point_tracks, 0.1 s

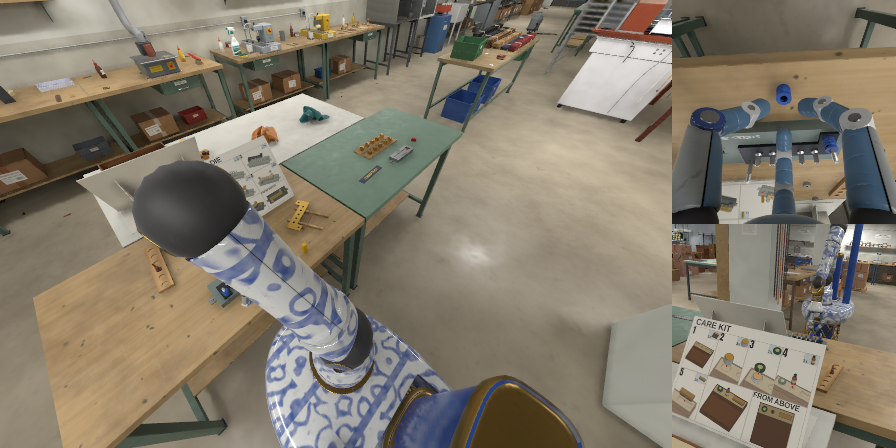R -261 219 731, -14 56 82, -96 13 -25, 33, tips 0 -24 146, 21 12 146, -21 12 147. Base. Camera 761, 0 -65 -76
0: (248.7, 276.5, 0.634)
1: (263.6, 288.4, 0.738)
2: (246.6, 291.7, 0.725)
3: (0.000, -0.024, 0.146)
4: (0.021, 0.012, 0.146)
5: (-0.021, 0.012, 0.147)
base: (0.000, 0.000, 0.000)

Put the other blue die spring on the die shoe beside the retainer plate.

0: (249.1, 277.2, 0.637)
1: (263.9, 288.9, 0.741)
2: (246.9, 292.2, 0.728)
4: (0.022, 0.012, 0.146)
